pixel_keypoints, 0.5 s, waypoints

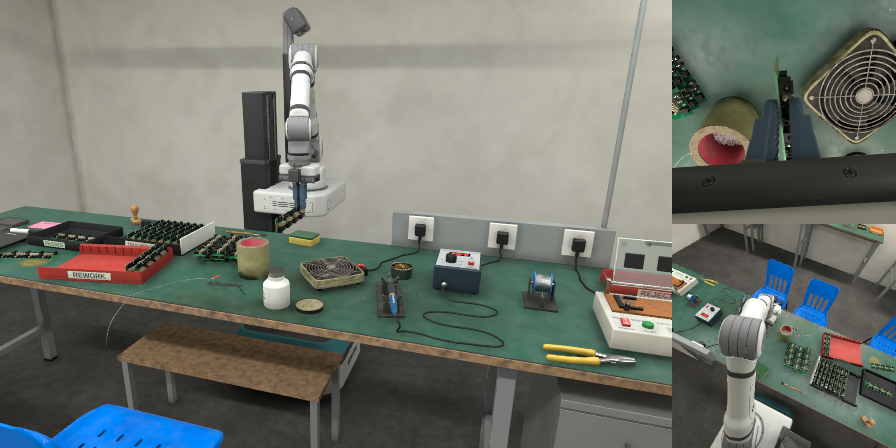R -107 -58 1442, 0 96 29, 94 10 -33, 8. Base. Camera 569, 0 -95 -30

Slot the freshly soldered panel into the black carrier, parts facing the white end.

R463411500461469499467470501 B384500493
